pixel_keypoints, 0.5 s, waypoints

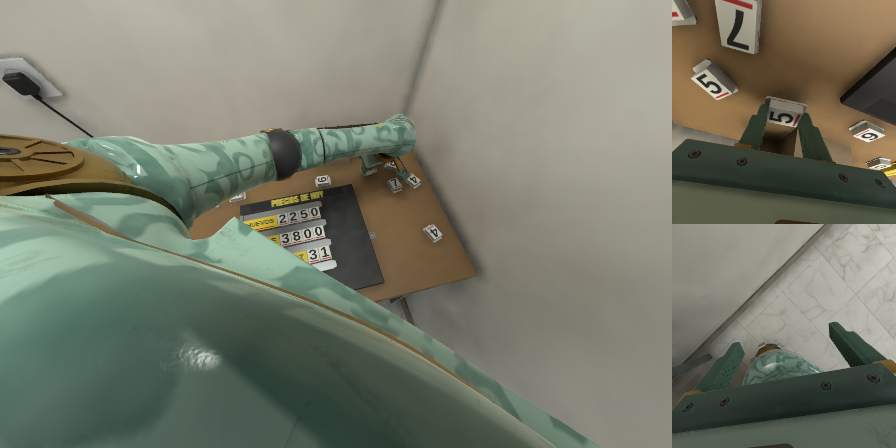R 270 585 659, 32 63 71, -31 78 -55, 110. L 113 -187 732, -15 10 98, -91 36 -18, 39. Base. Head 32 63. Camera 1415, 0 -45 -89

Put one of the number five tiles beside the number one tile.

R589794500 L529404444521423467536429440 B500500500
